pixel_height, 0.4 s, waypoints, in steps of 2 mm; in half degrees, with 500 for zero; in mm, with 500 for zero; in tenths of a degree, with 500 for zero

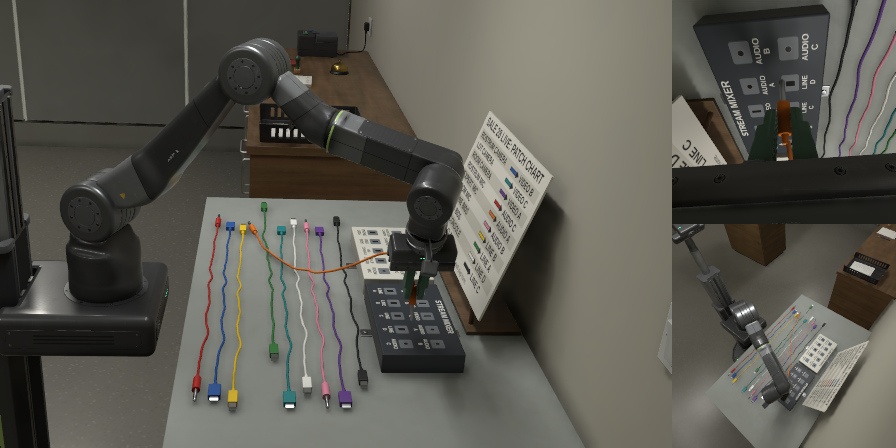R 178 671 1275, -3 95 32, -100 0 -9, 12. Base. Camera 1664, 2 39 92, 100 -6 0

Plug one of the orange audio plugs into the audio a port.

R437297487538501503488 B500500500
